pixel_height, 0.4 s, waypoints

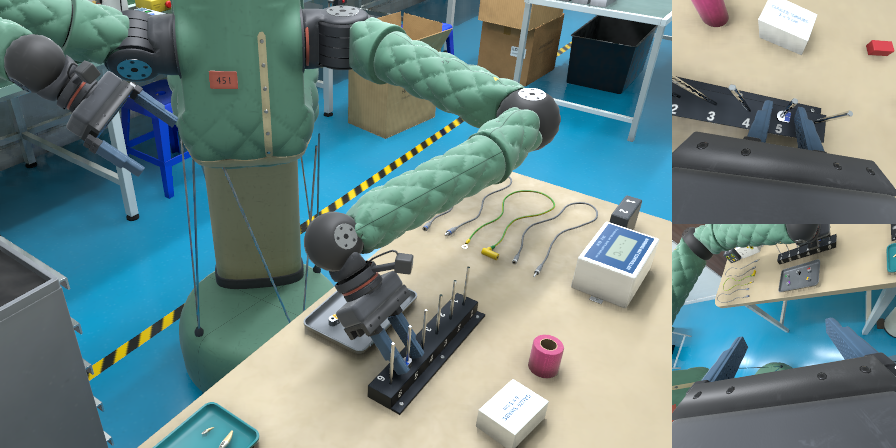R -298 474 969, 79 61 -6, -29 29 -91, 110. L 108 707 716, 53 74 -40, -60 0 -80, 32. Camera 751, 0 55 84, 100 0 0

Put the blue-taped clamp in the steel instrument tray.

R152142276500500500500 L406357043500500500477
